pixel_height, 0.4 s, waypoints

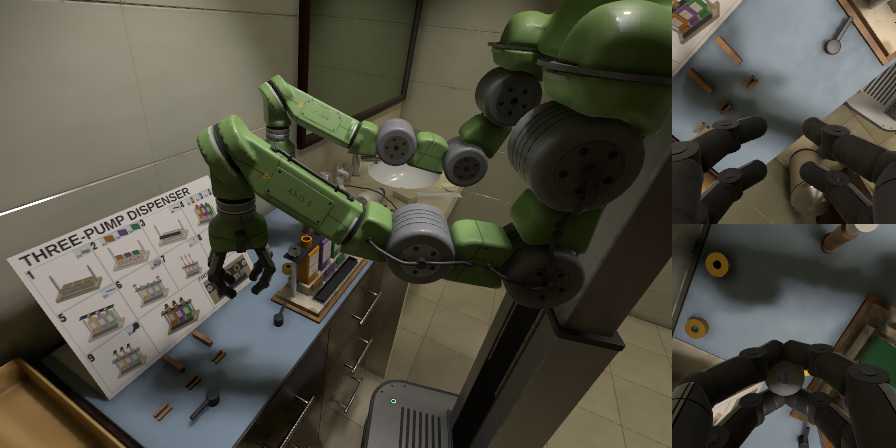R -127 429 855, 0 100 1, 100 0 1, 0, tips 19 -6 146, 18 6 146, -18 6 146, -18 -5 146. L -135 426 467, 0 100 0, 95 0 31, 24, tips 18 20 146, 18 -20 147, -18 -20 147, -18 20 146. Base. Camera 650, 4 52 85, 100 -8 0

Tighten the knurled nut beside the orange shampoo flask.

R278189222500500500500t500508497i500487494m500490495r500512495 L243280226500500500499t500500500i500500500m500500500r500501500 B461473411
